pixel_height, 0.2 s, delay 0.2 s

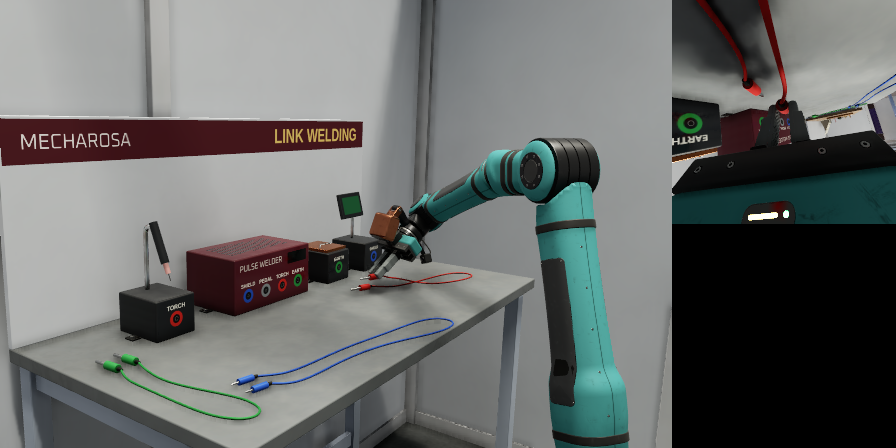R 113 396 1561, -63 64 -44, 57 0 -82, 14. Base. Camera 452, 0 17 99, 100 -2 0

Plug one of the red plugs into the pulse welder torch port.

R374270060499506500486 B500500500
